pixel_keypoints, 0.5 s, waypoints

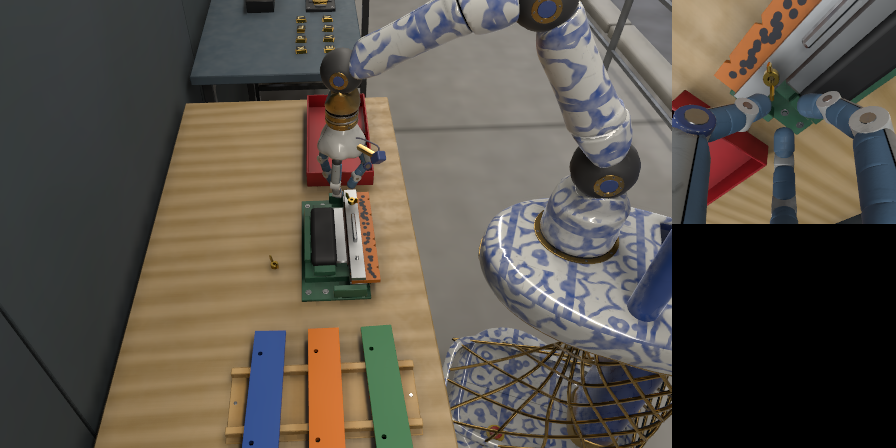R 10 -79 1102, 0 71 71, -95 21 -21, 25, tips 0 -20 147, 18 11 147, -17 10 146. Base. Camera 822, -1 -71 -71

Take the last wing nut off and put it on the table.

R509363505517433505500440506t500500500i501500500m500500500 B500500500
